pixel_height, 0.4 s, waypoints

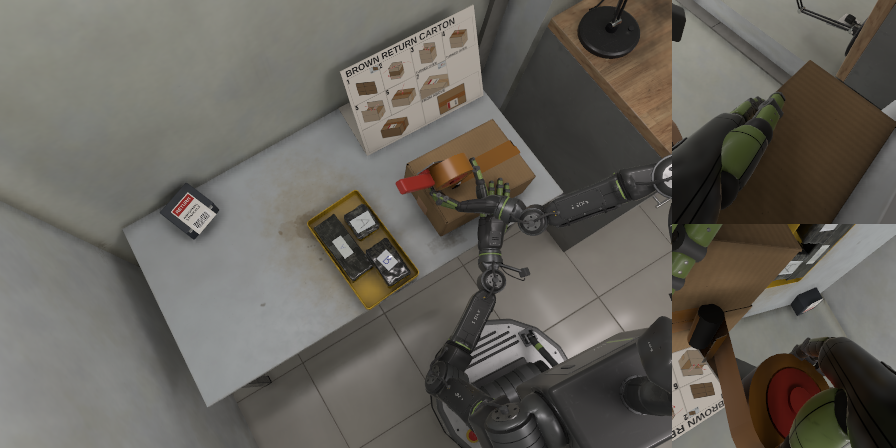R 223 1226 489, -47 -8 88, -79 49 -37, 96, tips 13 -7 124, 21 109 121, 3 111 123, -13 108 121, -28 107 101. L 345 1427 464, -13 55 82, -23 79 -57, 30, tips 55 -104 74, 26 -143 97, 5 -154 101, -18 -145 98, -40 -124 84. Base. Camera 1482, -6 96 28, 100 6 0

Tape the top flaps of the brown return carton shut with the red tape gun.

R444179252500500498491t506530503i498489503m501488501r501490503l500500500 L485208043497500501485t501500500i504509510m500501501r500500500l500503503 B500500500
